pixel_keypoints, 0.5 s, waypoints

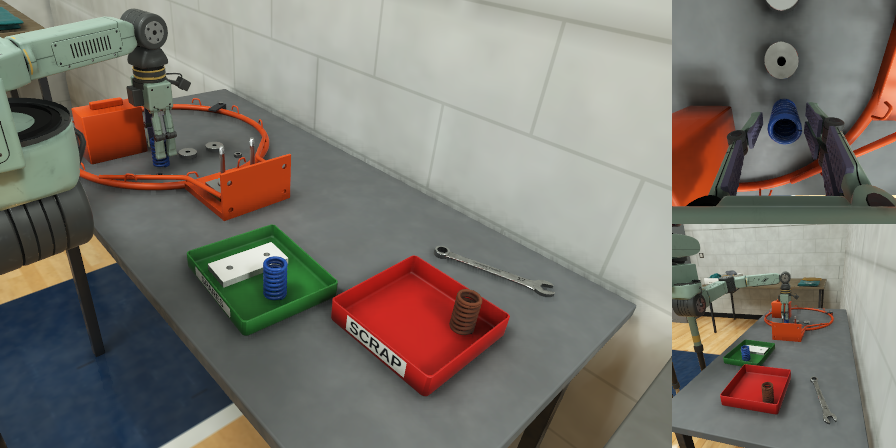R -394 -177 1129, -7 84 54, 66 44 -61, 54. Base. Camera 536, 7 -84 -54

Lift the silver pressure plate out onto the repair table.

R329257443327333452347353440 B500500500
